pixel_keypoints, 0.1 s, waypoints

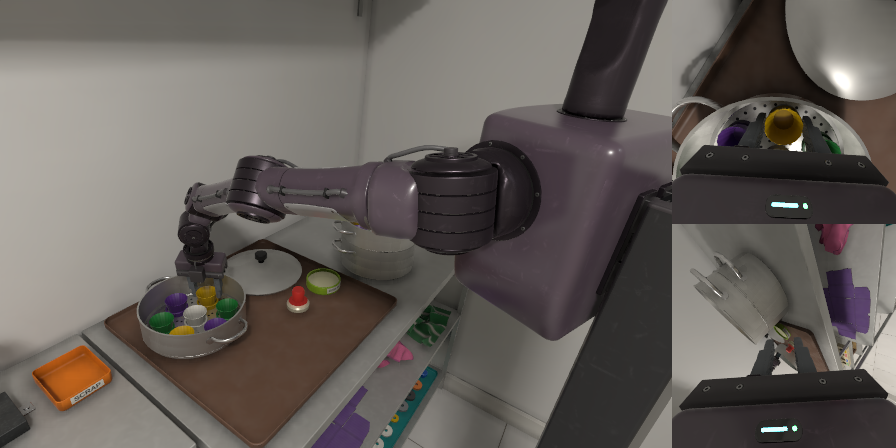R 375 68 1078, -86 34 39, 24 93 -26, 28. L -332 175 1009, -6 80 60, 100 6 1, 50. Base. Camera 676, 6 -89 -45

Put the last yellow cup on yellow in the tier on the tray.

L364549501387603501355599501 B500499500
